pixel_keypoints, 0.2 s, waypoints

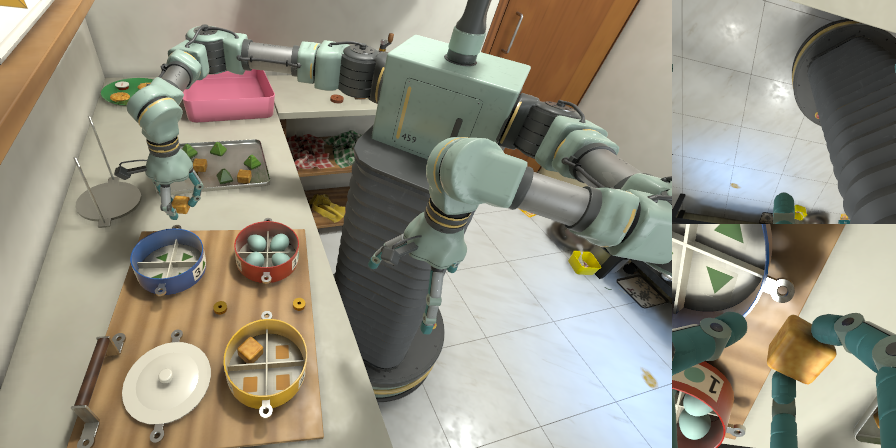R -369 -47 872, -11 71 69, 0 -70 72, 46, tips 0 -35 146, 25 15 148, -24 14 149. L 139 101 634, -10 72 69, -87 -40 29, 142, tips 0 82 147, 71 -41 147, -71 -41 147. Base. Camera 732, 10 -72 -69

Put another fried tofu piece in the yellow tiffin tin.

R336433446342510453353483450t500500500i498499499m502499499 L600513500538556500626619500 B500500500
